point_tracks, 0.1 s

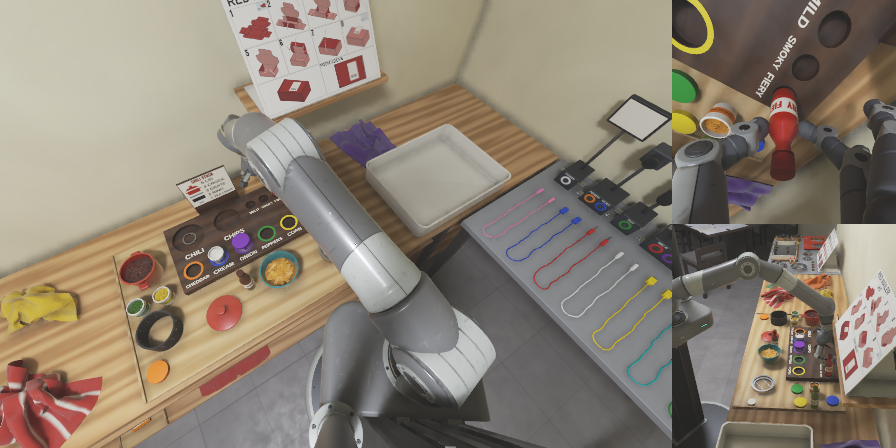R -242 -164 1028, 12 31 94, -88 -41 24, 30, tips 0 -29 176, 30 96 176, 0 25 178, -30 97 176. Base. Camera 923, 0 -51 -86
0: (257.8, 162.4, 0.915)
1: (275.7, 181.5, 1.022)
2: (264.5, 176.5, 1.034)
3: (0.000, -0.029, 0.176)
4: (0.030, 0.096, 0.176)
5: (0.000, 0.025, 0.178)
6: (-0.030, 0.097, 0.176)
base: (0.000, 0.000, 0.000)

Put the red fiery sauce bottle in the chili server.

0: (258.2, 164.2, 0.921)
1: (274.3, 182.3, 1.031)
2: (266.4, 178.8, 1.039)
3: (0.000, -0.022, 0.174)
5: (0.000, 0.014, 0.175)
6: (-0.030, 0.098, 0.175)
